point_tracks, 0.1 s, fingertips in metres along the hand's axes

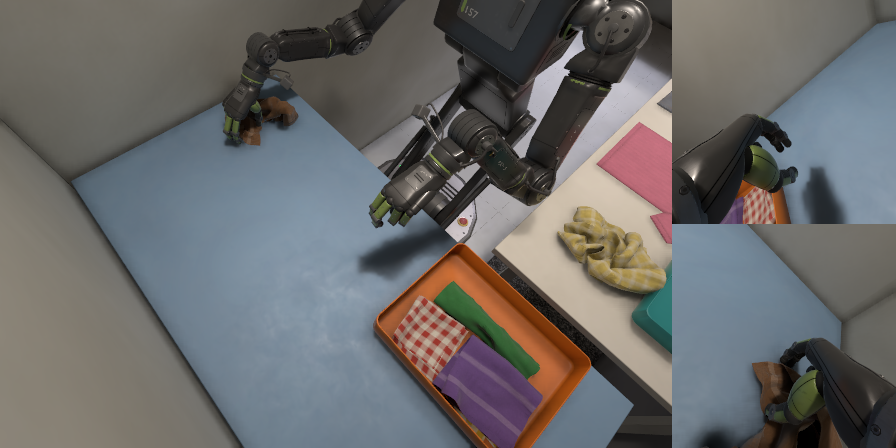R -250 -264 1040, -6 47 88, -66 65 -39, 66, tips 15 6 124, 24 87 125, 7 88 125, -10 40 66, -22 39 59. L 103 -20 750, -22 55 80, 78 -39 48, 30, tips 15 -24 125, 24 -69 125, 6 -70 125, -10 -40 66, -21 -39 60. Base. Camera 830, 5 -46 -88
0: (239.2, 97.0, 0.934)
1: (257.7, 121.4, 1.056)
2: (234.8, 138.1, 1.023)
3 thumb: (0.015, 0.006, 0.124)
4 index: (0.024, 0.087, 0.125)
5 middle: (0.007, 0.088, 0.125)
6 ring: (-0.010, 0.040, 0.066)
7 little: (-0.022, 0.039, 0.059)
10: (407.9, 174.6, 0.654)
11: (394.2, 208.9, 0.763)
12: (376.5, 218.1, 0.738)
13 thumb: (0.015, -0.024, 0.125)
14 index: (0.024, -0.069, 0.125)
15 middle: (0.006, -0.070, 0.125)
16 ring: (-0.010, -0.040, 0.066)
17 little: (-0.021, -0.039, 0.060)
base: (0.000, 0.000, 0.000)

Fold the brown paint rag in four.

0: (239.7, 98.3, 0.938)
1: (258.1, 122.4, 1.060)
2: (235.3, 139.2, 1.027)
3 thumb: (0.016, 0.006, 0.124)
5 middle: (0.006, 0.088, 0.126)
7 little: (-0.021, 0.039, 0.059)
10: (407.7, 174.7, 0.654)
11: (394.0, 208.9, 0.763)
12: (376.4, 218.1, 0.738)
13 thumb: (0.015, -0.024, 0.124)
14 index: (0.024, -0.070, 0.125)
15 middle: (0.006, -0.069, 0.125)
